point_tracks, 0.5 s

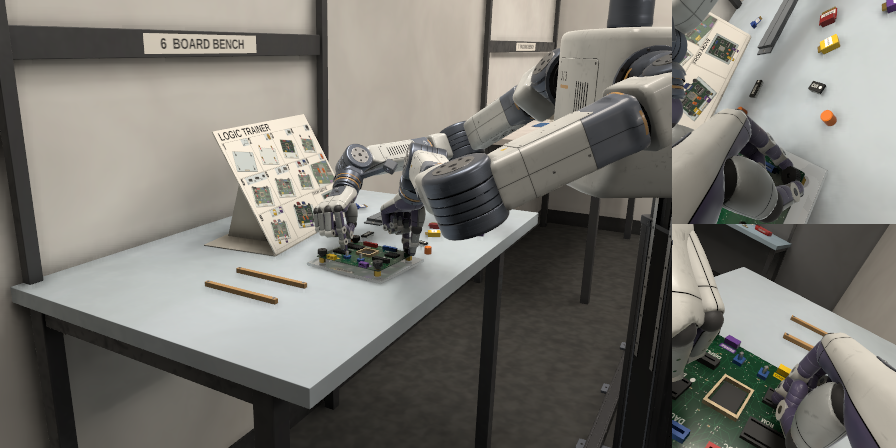R 16 47 1320, 8 99 -11, -52 -5 -86, 0, tips 21 44 80, 17 48 125, 6 43 75, -10 40 66, -22 39 60. L 152 47 1308, 1 96 28, 27 26 -93, 6, tips 17 -31 124, 16 -59 126, 6 -45 63, -10 -43 56, -22 -42 51. Base. Camera 433, 0 -96 -27
0: (337.9, 189.5, 1.333)
1: (344.9, 245.5, 1.329)
2: (340.2, 245.4, 1.312)
3: (0.021, 0.044, 0.080)
4: (0.017, 0.048, 0.125)
5: (0.006, 0.043, 0.075)
6: (-0.010, 0.040, 0.066)
7: (-0.022, 0.039, 0.060)
10: (408.8, 189.7, 1.274)
11: (409.7, 247.5, 1.296)
12: (405.1, 243.8, 1.319)
13: (0.017, -0.031, 0.124)
14: (0.016, -0.059, 0.126)
15: (0.006, -0.045, 0.063)
16: (-0.010, -0.043, 0.056)
17: (-0.022, -0.042, 0.051)
base: (0.000, 0.000, 0.000)

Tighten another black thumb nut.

0: (337.4, 196.2, 1.337)
1: (345.0, 252.0, 1.335)
2: (340.2, 252.0, 1.317)
3: (0.022, 0.044, 0.081)
4: (0.015, 0.053, 0.126)
5: (0.006, 0.043, 0.074)
6: (-0.010, 0.040, 0.067)
10: (407.1, 190.2, 1.275)
11: (406.3, 247.6, 1.298)
12: (405.4, 244.7, 1.317)
13: (0.017, -0.063, 0.110)
14: (0.022, -0.025, 0.108)
17: (-0.022, -0.042, 0.050)
